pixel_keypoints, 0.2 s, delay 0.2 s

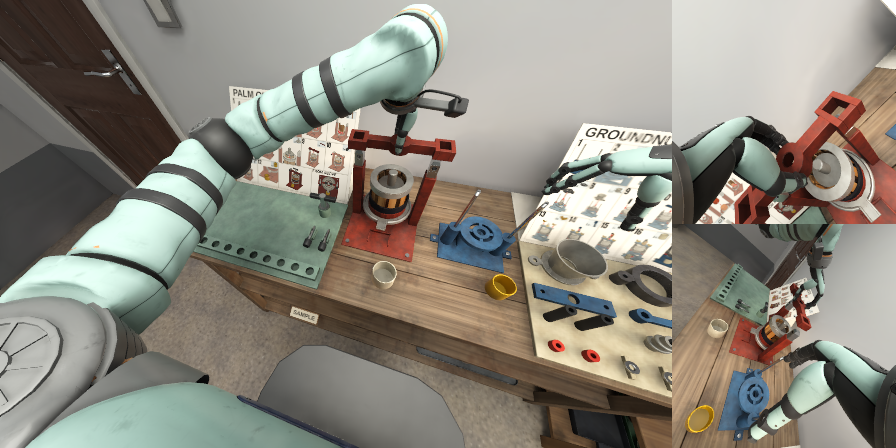R 374 -28 333, 5 58 81, -67 -58 46, 81, tips 13 -10 103, 18 89 104, 3 90 105. L 130 -168 455, 4 58 82, -31 78 -54, 36, tips 14 -15 105, 18 -64 105, 3 -63 105. Base. Head 18 46. Camera 568, -5 -58 -82

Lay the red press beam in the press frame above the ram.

R845360498t500500500i500500500 L578271538562377541566359522t502468489i499523494m501510497 B500500500 E499500
